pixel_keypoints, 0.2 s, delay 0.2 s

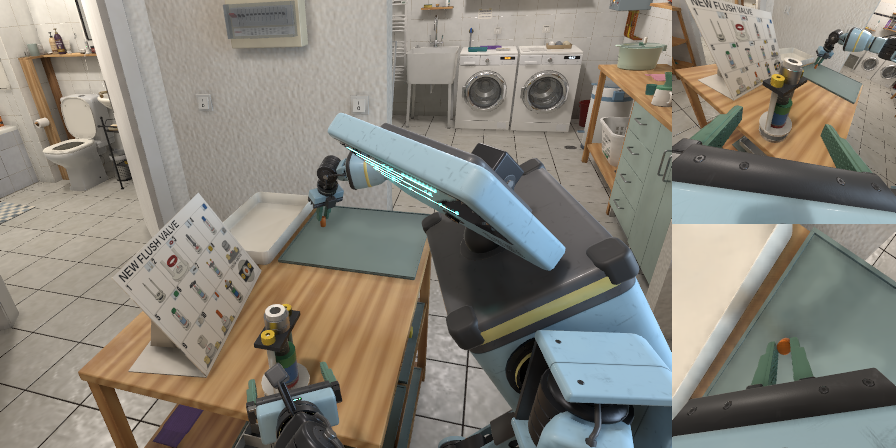R -46 -28 1567, -13 70 70, 87 -26 42, 19. L -78 258 740, -22 -15 96, 96 -18 19, 110. Base. Camera 1553, -6 -88 -47

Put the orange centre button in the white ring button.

R489428479481470481488467478 L463791500 B500500500
